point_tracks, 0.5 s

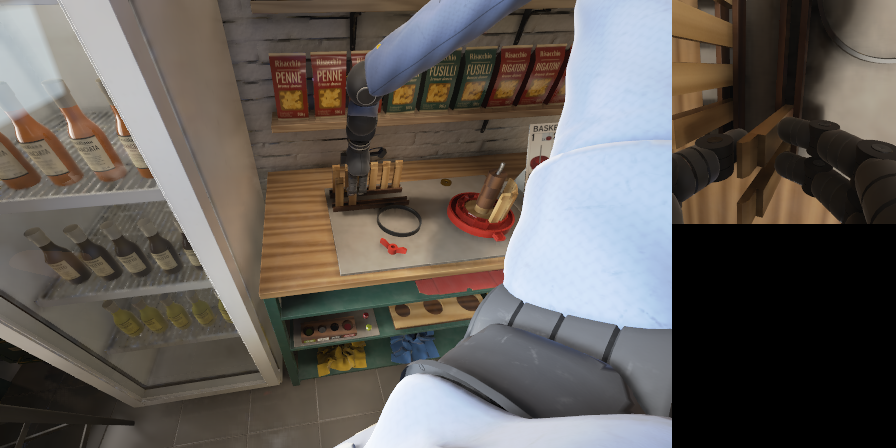R 59 -121 898, -2 53 85, 14 84 -53, 20, tips 0 -38 176, 15 4 173, -15 4 174. Base. Camera 639, 0 -73 -68
0: (356.0, 160.3, 0.797)
1: (351.8, 182.1, 0.909)
2: (353.8, 191.3, 0.888)
3: (0.000, -0.038, 0.176)
4: (0.015, 0.004, 0.173)
5: (-0.015, 0.004, 0.174)
base: (0.000, 0.000, 0.000)

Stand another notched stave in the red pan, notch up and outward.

0: (356.0, 160.4, 0.797)
1: (352.3, 184.4, 0.904)
2: (353.3, 189.0, 0.894)
3: (0.000, -0.030, 0.176)
4: (0.015, -0.004, 0.168)
5: (-0.015, -0.007, 0.166)
